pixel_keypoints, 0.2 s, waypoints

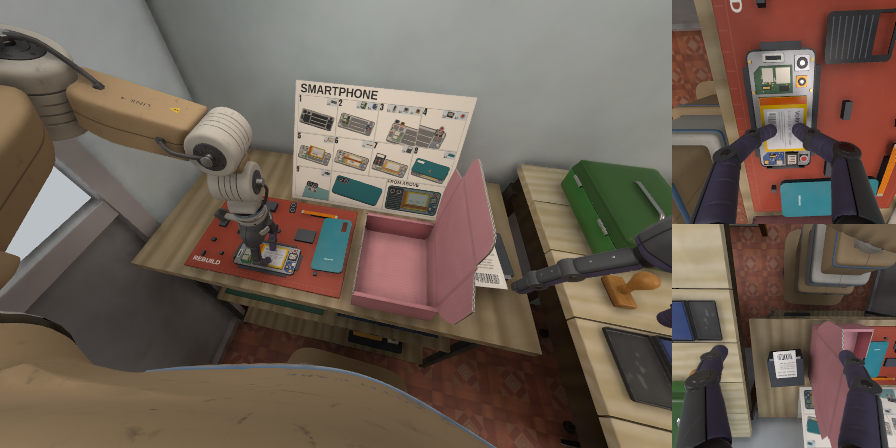R 290 85 269, 0 60 80, -97 -20 15, 126, tips 0 -74 146, 0 74 147. L -160 70 583, 1 59 81, 21 -79 58, 17, tips 0 18 146, 0 -16 146. Base. Camera 544, 0 -59 -80

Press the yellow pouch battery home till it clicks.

R881527502833637501686590501 L422502518437537511432553519t500498501i500499502 B500500500
